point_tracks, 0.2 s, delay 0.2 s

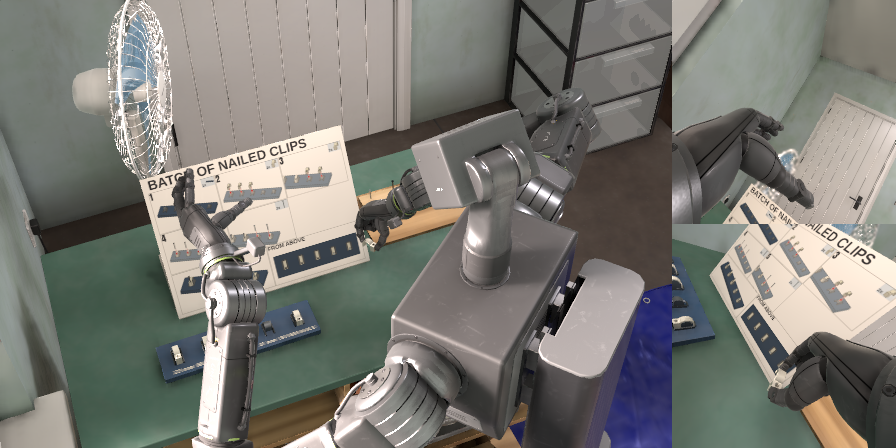R 69 36 1971, -9 80 60, -78 -43 46, 15, tips 12 20 104, 12 57 105, 5 38 53, -8 35 47, -19 35 42. L -182 -53 1482, 25 -67 70, 91 42 7, 81, tips 13 10 103, 18 -89 104, 3 -89 105, -11 -90 102, -24 -88 86. Base. Camera 1550, -4 -69 -72
0: (375.3, 192.8, 1.899)
1: (375.6, 244.5, 1.963)
2: (362.1, 237.1, 1.979)
3: (0.012, 0.020, 0.104)
4: (0.012, 0.057, 0.105)
5: (0.005, 0.038, 0.053)
6: (-0.008, 0.035, 0.047)
7: (-0.019, 0.035, 0.042)
10: (188.6, 242.0, 1.399)
11: (246.4, 202.2, 1.486)
12: (186.4, 174.8, 1.479)
13: (0.013, 0.010, 0.103)
14: (0.018, -0.089, 0.104)
15: (0.003, -0.089, 0.105)
16: (-0.011, -0.090, 0.102)
17: (-0.024, -0.088, 0.086)
base: (0.000, 0.000, 0.000)

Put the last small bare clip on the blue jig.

0: (332.6, 221.6, 1.849)
1: (328.4, 270.8, 1.919)
2: (322.4, 264.8, 1.930)
3: (0.013, 0.029, 0.102)
4: (0.014, 0.048, 0.103)
6: (-0.008, 0.035, 0.048)
7: (-0.018, 0.035, 0.043)
10: (188.5, 242.2, 1.399)
11: (246.3, 202.3, 1.486)
12: (186.4, 174.9, 1.479)
